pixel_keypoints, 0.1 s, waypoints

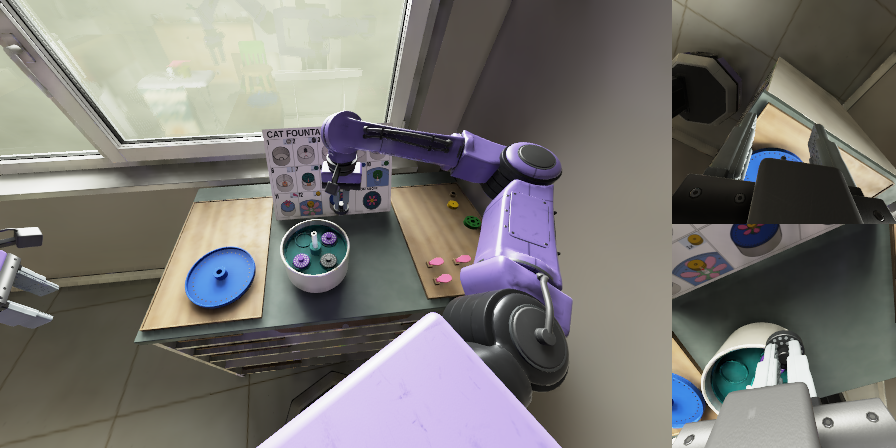R 15 -59 626, 1 62 79, 100 5 -5, 12. L -550 149 417, 0 64 77, -52 -66 55, 58. Base. Head -32 50. Camera 612, 0 -64 -77

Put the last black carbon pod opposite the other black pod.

R476441480476490483483491484 L132573499210593500202647499 B500500500 E500500
